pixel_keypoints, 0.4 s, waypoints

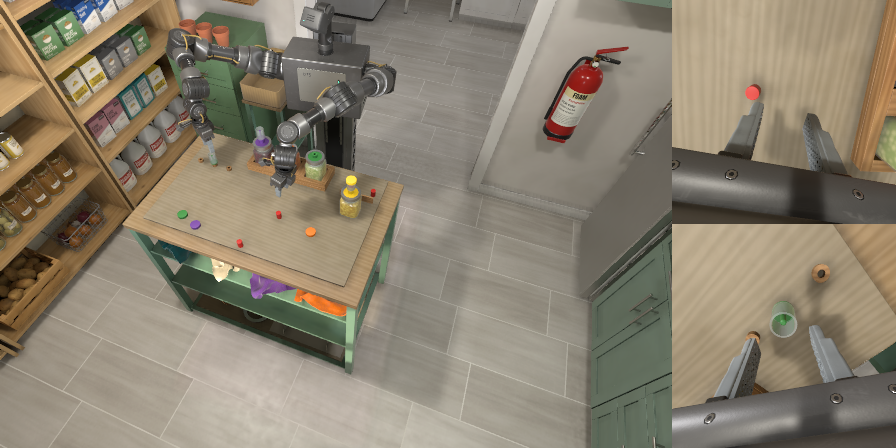R -558 -342 1765, 1 59 81, -60 -64 48, 52. L -213 -136 1594, -16 50 85, 49 -71 51, 42. Base. Camera 1341, -1 -59 -80

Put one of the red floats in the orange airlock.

R366356510377394510370382510 L444443517443462514438479512
